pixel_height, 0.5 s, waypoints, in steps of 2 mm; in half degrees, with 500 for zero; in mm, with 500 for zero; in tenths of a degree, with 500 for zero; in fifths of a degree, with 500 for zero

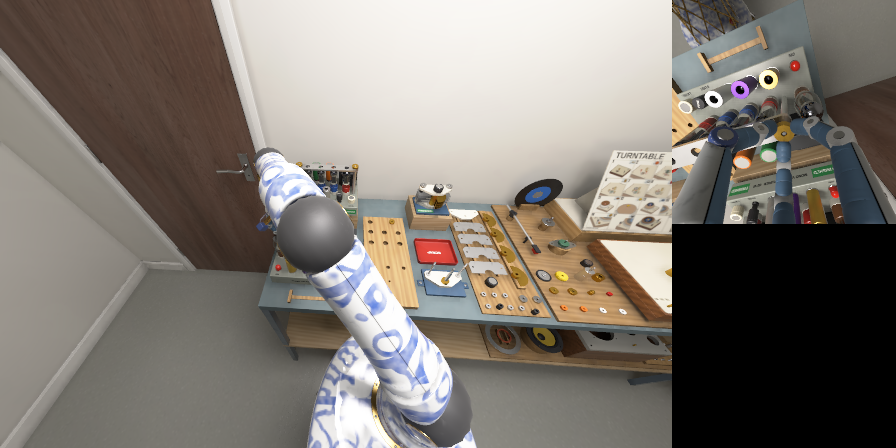R -156 552 467, 1 100 0, -60 0 80, 20, tips 0 -18 146, 16 8 146, -15 9 146. Base. Head 3 48. Camera 1613, 0 74 67, 100 0 0

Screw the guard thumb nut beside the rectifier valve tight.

R286230531501630501480t500506498i490499497m507494497 B500500500
